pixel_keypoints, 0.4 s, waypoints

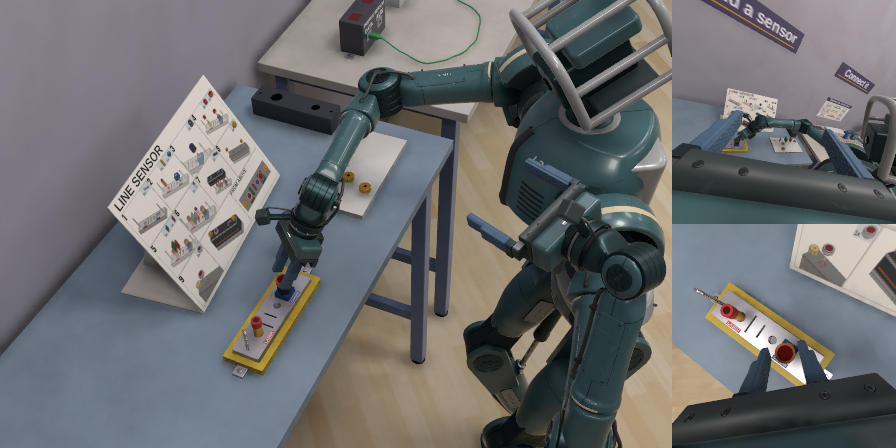R -105 100 1716, -35 75 56, -36 -66 65, 38. L 234 -41 1206, -65 -47 60, 72 -64 27, 110. Base. Camera 1388, -6 -69 -72

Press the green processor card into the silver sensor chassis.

R471451508462542502443505508 L737517500 B500500500
